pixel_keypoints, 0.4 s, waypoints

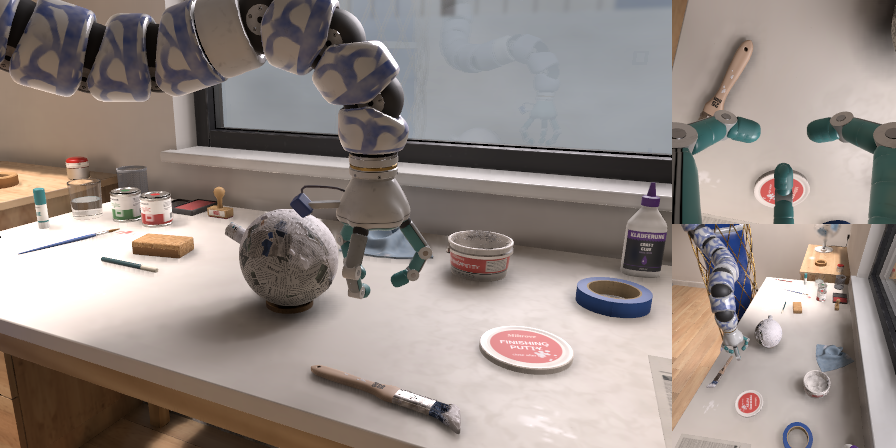R 49 82 753, 2 95 32, 45 -30 84, 45, tips 0 -31 132, 27 15 132, -27 15 133. Camera 387, 0 -96 -28

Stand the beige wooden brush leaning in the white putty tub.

R496507438482663428512631437t500500500i500500500m500500500
